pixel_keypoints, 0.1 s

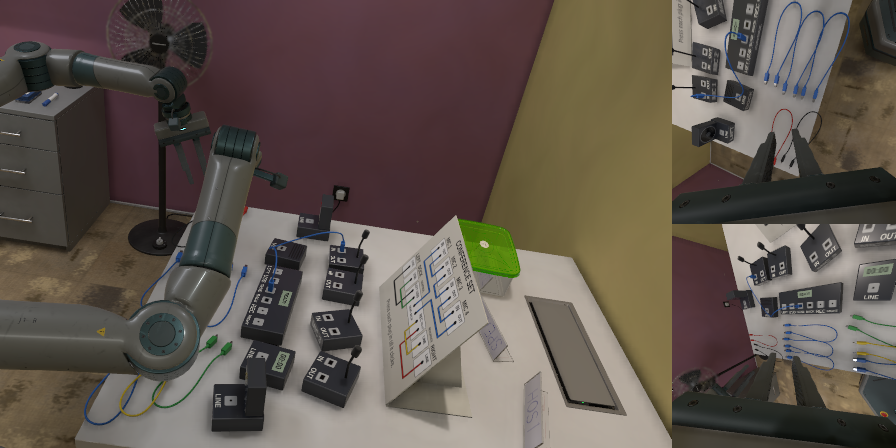R -214 -37 1206, -17 35 92, -42 82 -39, 30. L -366 -126 1524, 13 79 59, -94 29 -18, 30. Base. Camera 949, 15 -85 -51

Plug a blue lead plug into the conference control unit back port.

R399426532406442530403474533 L352396483356450496374444493 B500500500
